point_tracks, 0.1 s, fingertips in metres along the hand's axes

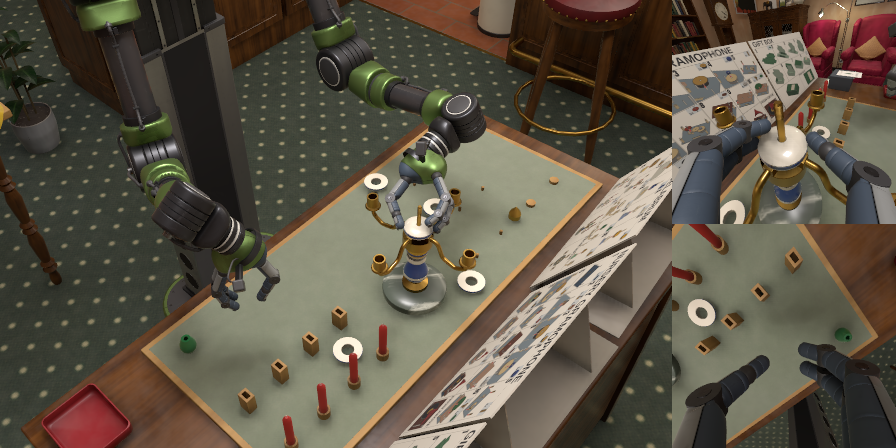R -157 129 1204, 3 71 70, -98 15 -11, 31, tips 0 -25 145, 12 24 146, -12 24 147. L 151 -4 1249, -13 91 -39, -96 -2 29, 44, tips 0 33 145, 12 -22 145, -12 -34 147. Base. Camera 1112, -4 -69 -72
0: (237.7, 249.1, 1.120)
1: (260.9, 293.1, 1.207)
2: (232.0, 297.9, 1.201)
3 thumb: (0.000, -0.025, 0.145)
4 index: (0.012, 0.024, 0.146)
5 middle: (-0.012, 0.024, 0.147)
10: (422.3, 163.8, 1.296)
11: (399.8, 220.6, 1.258)
12: (434.1, 221.1, 1.239)
13 thumb: (0.000, 0.033, 0.145)
14 index: (0.012, -0.022, 0.145)
15 middle: (-0.012, -0.034, 0.147)
base: (0.000, 0.000, 0.000)

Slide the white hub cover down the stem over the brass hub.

0: (237.7, 249.0, 1.120)
1: (260.9, 293.1, 1.207)
2: (232.1, 297.9, 1.201)
10: (422.5, 164.2, 1.297)
11: (398.5, 220.9, 1.259)
12: (436.0, 221.6, 1.240)
13 thumb: (0.000, 0.037, 0.145)
14 index: (0.012, -0.026, 0.145)
15 middle: (-0.012, -0.037, 0.147)
